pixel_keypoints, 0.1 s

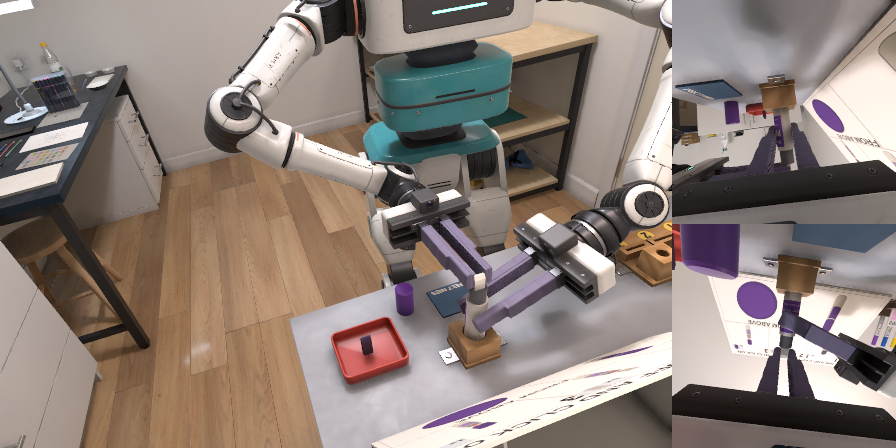R 180 64 541, 28 52 -81, 95 -29 15, 14. L 190 121 570, -83 55 1, 34 52 -79, 27. Base. Camera 540, -14 -80 -59

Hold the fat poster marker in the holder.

R594499496630575500644568497 L710558500641637519632622482 B500500500
